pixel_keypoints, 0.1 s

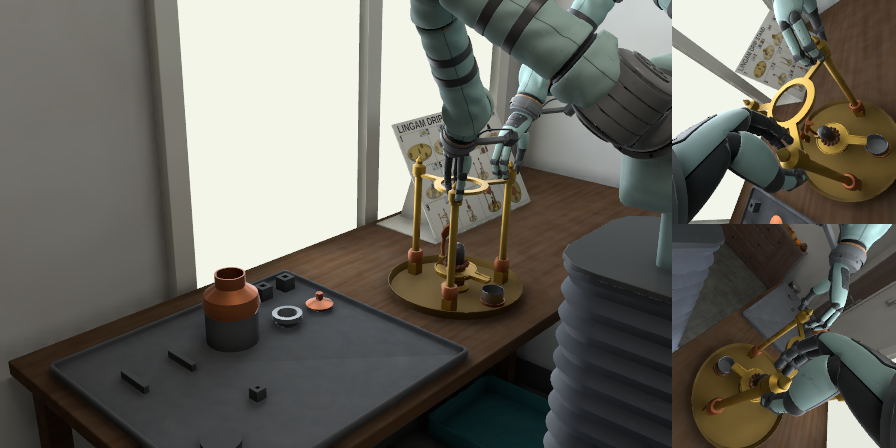R 345 -105 1522, -1 93 36, -74 24 -63, 32, tips 13 17 105, 20 61 105, 6 62 106. L 220 -58 1403, 0 93 36, 10 36 -93, 32, tips 12 -17 104, 21 -62 106, 6 -62 105. Base. Camera 698, 0 -93 -36

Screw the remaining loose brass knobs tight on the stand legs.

R676332501674414506668426495t499499500i500500500m500500500 L621356500627458501607446499t500500500i500500500m500500500 B500500500
